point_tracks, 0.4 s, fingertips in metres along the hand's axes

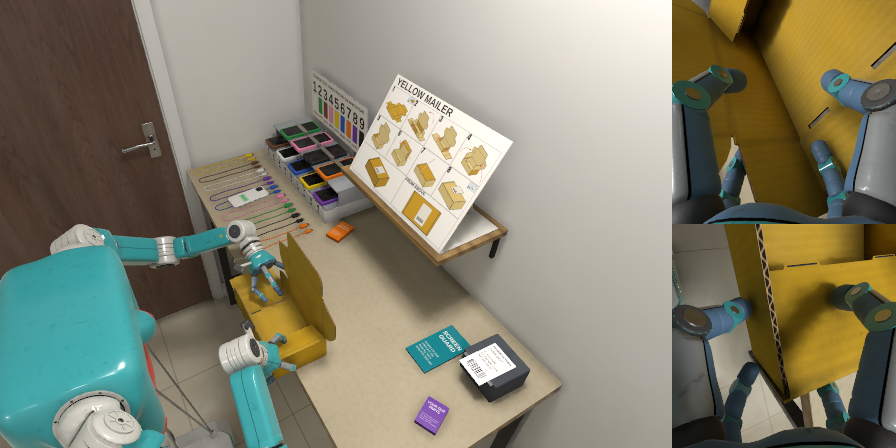R -152 351 1137, 24 35 90, 93 20 -32, 68, tips 0 -41 123, 53 0 123, 0 41 123, -41 0 123. L -171 194 1310, 55 81 -22, -84 52 -16, 76, tips 0 45 123, 45 0 123, 0 -45 123, -45 0 123. Base. Camera 1900, 0 -76 -65
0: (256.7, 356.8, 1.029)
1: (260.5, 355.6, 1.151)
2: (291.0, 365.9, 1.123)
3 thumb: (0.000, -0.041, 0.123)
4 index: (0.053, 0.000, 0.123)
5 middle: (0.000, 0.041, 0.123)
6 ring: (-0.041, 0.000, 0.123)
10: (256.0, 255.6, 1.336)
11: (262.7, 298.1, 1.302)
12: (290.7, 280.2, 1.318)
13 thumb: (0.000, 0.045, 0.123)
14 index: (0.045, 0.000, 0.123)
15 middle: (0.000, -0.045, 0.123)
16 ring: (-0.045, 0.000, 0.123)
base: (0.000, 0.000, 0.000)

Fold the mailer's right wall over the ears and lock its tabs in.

0: (257.8, 354.0, 1.042)
1: (261.9, 360.2, 1.158)
2: (289.4, 368.1, 1.131)
3 thumb: (0.000, -0.039, 0.123)
4 index: (0.051, 0.000, 0.123)
5 middle: (0.000, 0.033, 0.123)
6 ring: (-0.033, 0.000, 0.123)
10: (256.8, 258.2, 1.344)
11: (265.3, 299.2, 1.308)
12: (288.9, 284.3, 1.321)
15 middle: (0.000, -0.040, 0.122)
16 ring: (-0.065, 0.000, 0.121)
